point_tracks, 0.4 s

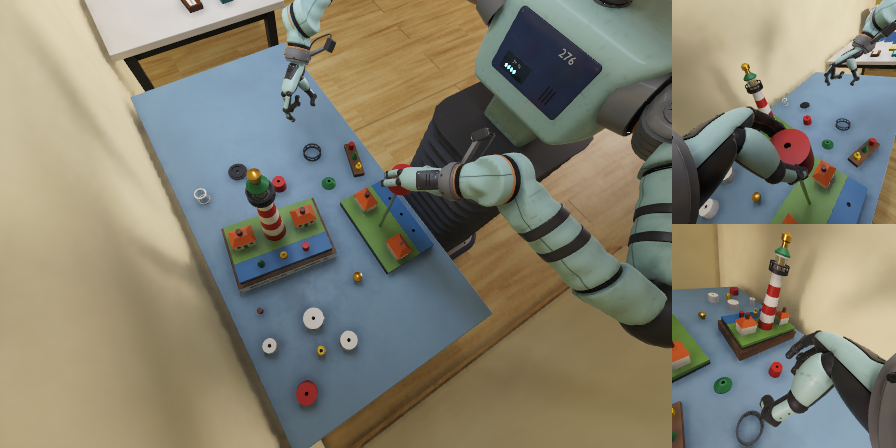R -86 -293 790, 28 63 73, -66 68 -32, 41, tips 12 3 98, 12 76 99, 5 36 62. L 139 -96 627, -9 -12 99, 100 -5 8, 47, tips 13 -10 105, 18 -69 105, 3 -70 105. Base. Camera 819, 5 -39 -92
0: (283.7, 65.0, 0.703)
1: (310.3, 104.7, 0.800)
2: (294.2, 117.6, 0.780)
3: (0.012, 0.003, 0.098)
4: (0.012, 0.076, 0.099)
5: (0.005, 0.036, 0.062)
10: (423.7, 174.5, 0.508)
11: (417.7, 176.3, 0.630)
12: (386.1, 177.6, 0.624)
13: (0.013, -0.010, 0.105)
14: (0.018, -0.069, 0.105)
15: (0.003, -0.070, 0.105)
base: (0.000, 0.000, 0.000)

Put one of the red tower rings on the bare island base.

0: (283.7, 65.0, 0.703)
1: (310.3, 104.7, 0.800)
2: (294.2, 117.6, 0.781)
10: (412.9, 192.9, 0.568)
11: (406.1, 191.5, 0.689)
12: (383.7, 192.5, 0.685)
13: (0.014, -0.039, 0.098)
14: (0.018, -0.050, 0.102)
15: (0.003, -0.058, 0.103)
